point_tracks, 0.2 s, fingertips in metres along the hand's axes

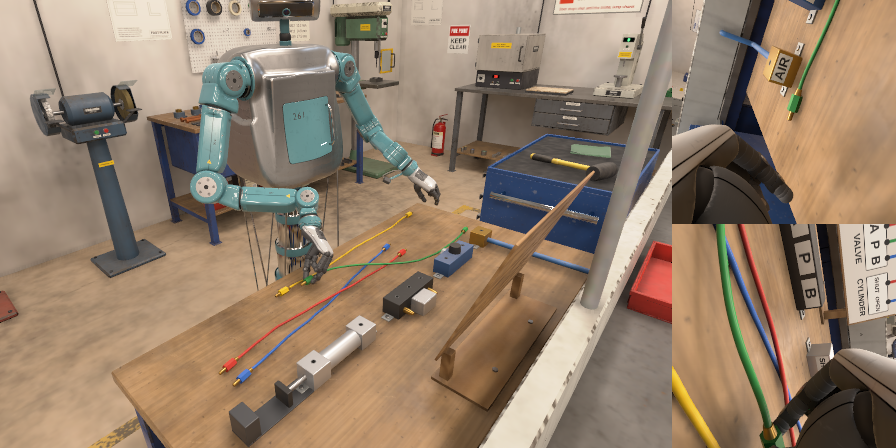R -70 147 1126, -37 93 -5, 73 25 -63, 4, tips 14 33 124, 16 59 126, 7 45 62. L 349 -86 1520, 36 64 68, -74 -25 63, 20, tips 15 -23 124, 15 -71 126, 7 -44 74. Base. Camera 653, -2 -90 -44
0: (325.6, 235.8, 1.132)
1: (306.5, 275.0, 1.134)
2: (312.5, 277.9, 1.119)
3 thumb: (0.014, 0.033, 0.124)
4 index: (0.016, 0.059, 0.126)
5 middle: (0.007, 0.045, 0.062)
10: (422.2, 176.6, 1.439)
11: (424.3, 198.8, 1.533)
12: (433.9, 201.1, 1.507)
13 thumb: (0.015, -0.023, 0.124)
14 index: (0.015, -0.071, 0.126)
15 middle: (0.007, -0.044, 0.074)
base: (0.000, 0.000, 0.000)

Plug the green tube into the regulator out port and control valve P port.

0: (329.5, 240.4, 1.151)
1: (307.8, 277.9, 1.138)
2: (312.8, 280.3, 1.125)
3 thumb: (0.016, 0.046, 0.120)
4 index: (0.018, 0.046, 0.122)
5 middle: (0.007, 0.045, 0.063)
10: (419.8, 180.4, 1.434)
11: (424.5, 198.9, 1.533)
12: (433.9, 201.2, 1.508)
13 thumb: (0.015, -0.024, 0.124)
14 index: (0.015, -0.072, 0.126)
15 middle: (0.006, -0.044, 0.074)
